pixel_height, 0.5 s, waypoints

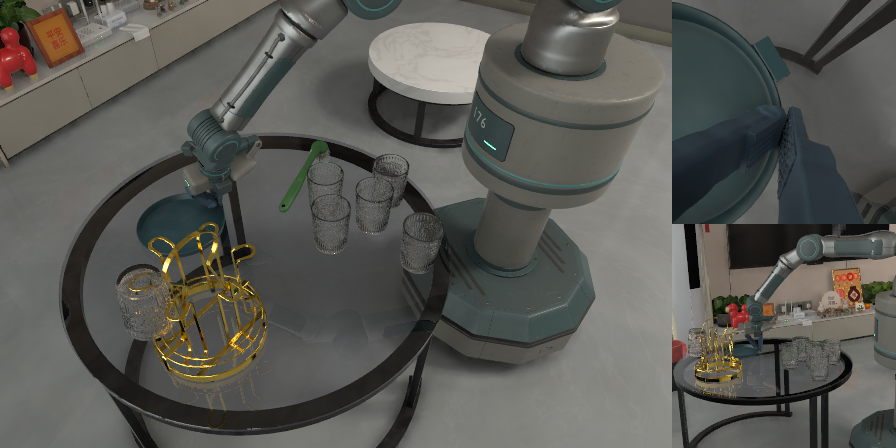R -262 772 839, -20 93 32, 81 -3 59, 1. Camera 789, 1 71 70, 100 -1 0

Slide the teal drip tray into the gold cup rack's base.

R233217018499537499499
